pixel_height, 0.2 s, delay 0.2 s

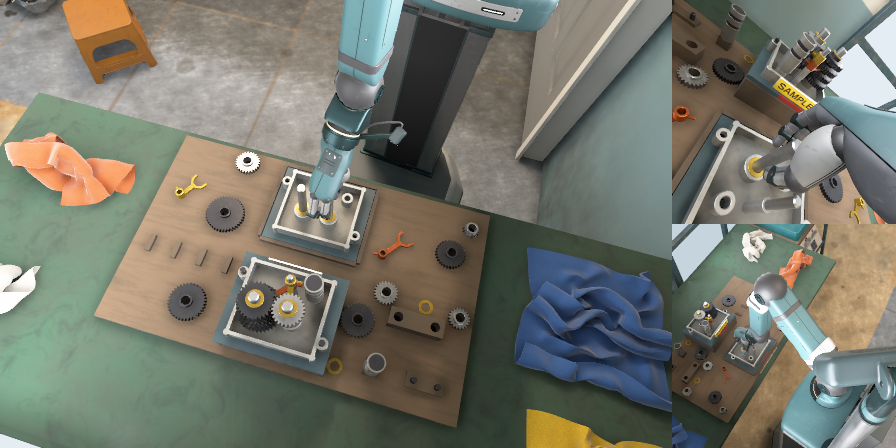R 9 746 372, 0 100 0, -51 0 -86, 26, tips 15 26 124, 24 67 125, 6 67 125. Base. Camera 858, 3 92 40, 100 -3 0

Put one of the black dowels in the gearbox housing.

R331193168500498500500t500499500i500500500m500500500 B500500500
